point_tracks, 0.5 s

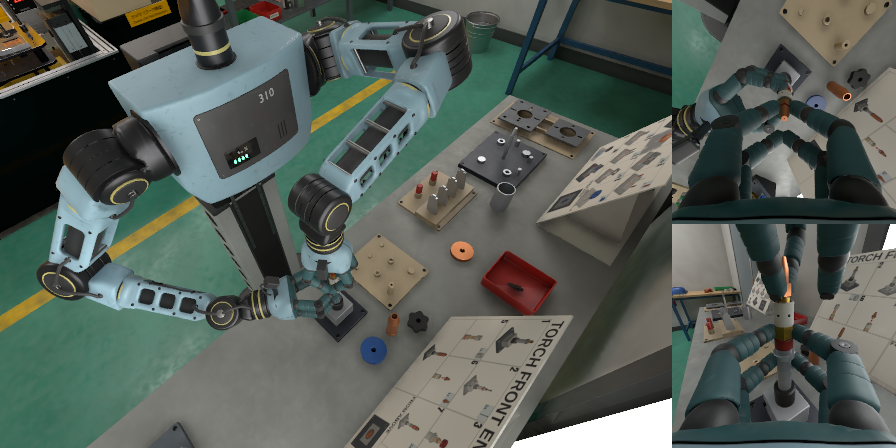R -6 132 710, 97 -21 8, 21 77 -60, 10, tips 19 -13 131, 19 13 130, -19 14 131, -19 -13 131. L -9 106 648, 6 60 80, 99 8 -13, 6, tips 19 11 130, 19 -11 130, -19 -6 128, -19 4 128. Base. Camera 782, -6 -60 -79
0: (274.8, 299.6, 0.701)
1: (330.5, 280.3, 0.719)
2: (333.5, 293.0, 0.701)
3: (0.019, -0.013, 0.131)
4: (0.019, 0.013, 0.130)
5: (-0.019, 0.014, 0.131)
6: (-0.019, -0.013, 0.131)
10: (324.9, 243.7, 0.552)
11: (336.8, 279.6, 0.646)
12: (323.3, 278.2, 0.650)
13: (0.019, 0.011, 0.130)
14: (0.019, -0.011, 0.130)
15: (-0.019, -0.006, 0.128)
16: (-0.019, 0.004, 0.128)
base: (0.000, 0.000, 0.000)

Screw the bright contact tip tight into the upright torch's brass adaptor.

0: (273.7, 299.5, 0.700)
1: (330.0, 282.4, 0.716)
2: (332.0, 290.9, 0.704)
3: (0.019, 0.011, 0.118)
4: (0.018, -0.025, 0.103)
5: (-0.020, -0.027, 0.101)
6: (-0.019, 0.029, 0.095)
10: (314.4, 235.6, 0.563)
11: (321.8, 276.0, 0.652)
12: (320.7, 266.9, 0.664)
13: (0.018, -0.016, 0.114)
14: (0.019, 0.027, 0.101)
15: (-0.019, 0.025, 0.104)
16: (-0.019, -0.027, 0.102)
